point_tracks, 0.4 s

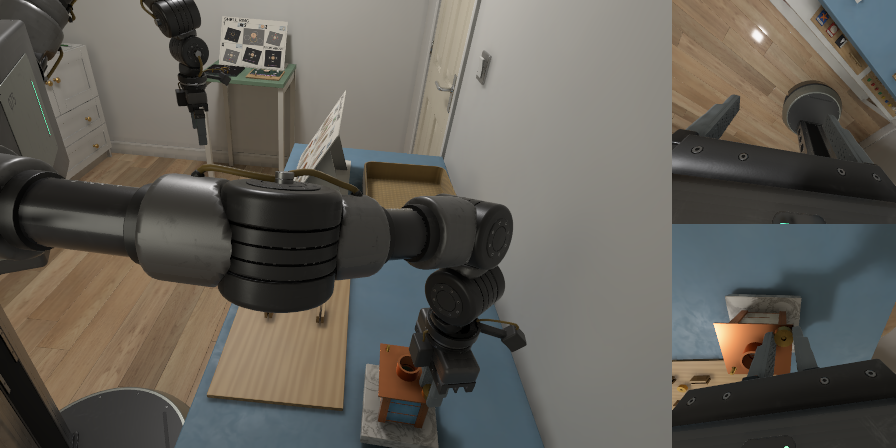R 144 251 616, -7 83 56, 13 56 -82, 23. L -370 -250 1102, -7 83 56, 40 54 -75, 110. Base. Camera 667, 7 -83 -56
0: (447.5, 335.0, 0.549)
1: (425.4, 375.9, 0.634)
2: (434.7, 401.5, 0.598)
10: (192.8, 86.0, 1.035)
11: (202.2, 140.1, 1.053)
12: (195.1, 122.5, 1.150)
base: (0.000, 0.000, 0.000)

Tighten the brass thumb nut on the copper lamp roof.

0: (448.2, 335.6, 0.548)
1: (436.3, 381.5, 0.627)
2: (424.3, 396.6, 0.604)
10: (192.8, 86.0, 1.035)
11: (202.1, 140.2, 1.053)
12: (195.1, 122.5, 1.150)
